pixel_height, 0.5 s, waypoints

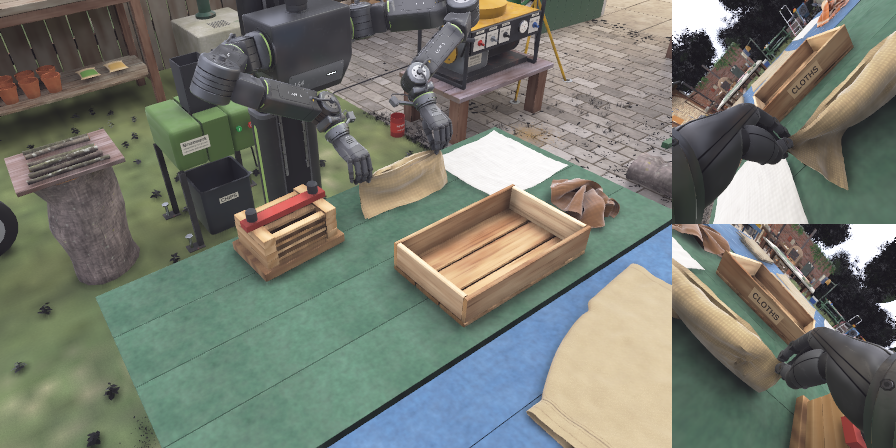R 19 753 1189, 12 98 -15, 62 -19 -76, 0, tips 16 44 100, 20 54 107, 3 42 103, -10 41 102, -23 43 92. L 224 753 1319, 8 98 -17, -43 19 88, 0, tips 17 -45 100, 18 -54 106, 4 -37 100, -10 -41 102, -24 -43 92. Base. Camera 858, -4 60 80, 100 6 0

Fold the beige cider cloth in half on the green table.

R356171116507501505500t506536465i495463479m501489493r500500500l500501500 L430142116508500504500t505466465i498536480m500505496r500500500l500500500
